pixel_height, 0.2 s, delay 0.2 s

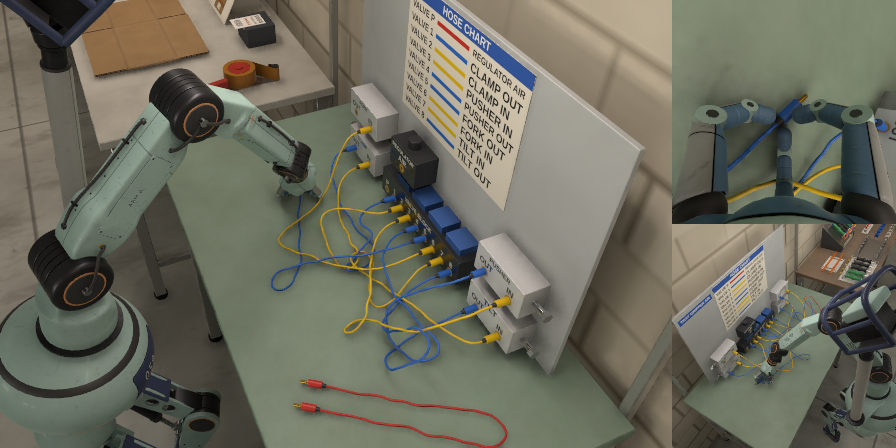R -95 1097 1274, 3 81 58, 88 -29 36, 22, tips 0 -19 132, 16 9 132, -16 10 133. Base. Camera 1105, 0 70 72, 100 0 0

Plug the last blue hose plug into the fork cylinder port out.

R300185008500500500501t500499500i500500500m500499500 B500500500
